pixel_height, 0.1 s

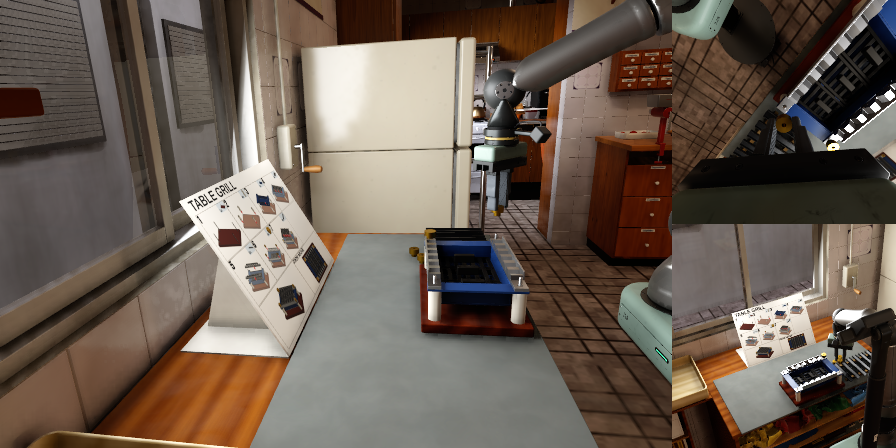R 323 233 878, 0 100 0, -82 0 -57, 22. Base. Camera 410, -1 29 96, 100 5 0

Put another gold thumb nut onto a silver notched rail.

R497207166500499500490 B500500500
